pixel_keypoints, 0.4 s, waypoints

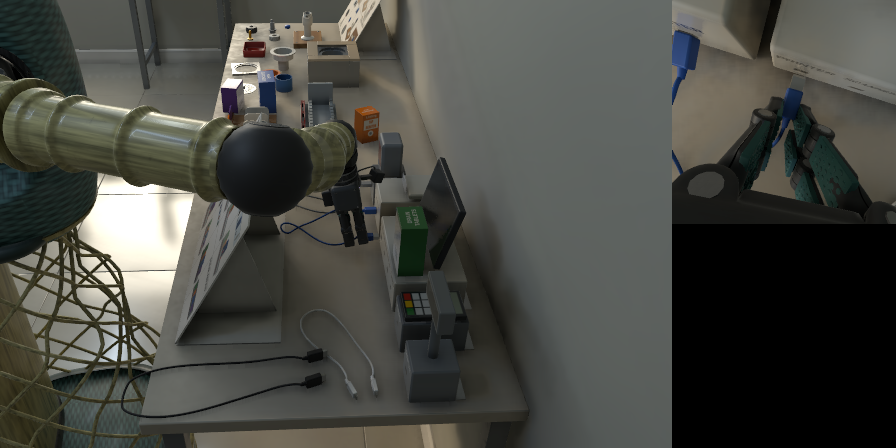R 41 23 1366, 18 79 58, 5 58 -81, 14. Base. Camera 853, 1 -82 -58

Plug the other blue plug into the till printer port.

R511446501520508499522519503
